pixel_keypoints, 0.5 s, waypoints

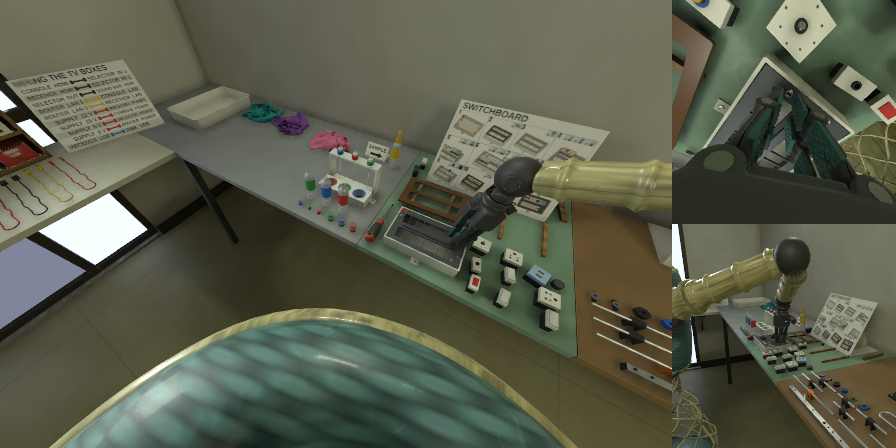R 369 39 669, -12 61 78, -17 76 -62, 15. Base. Camera 602, 0 -63 -77

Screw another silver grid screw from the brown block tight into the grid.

R648480498620520481632530490 B500500500
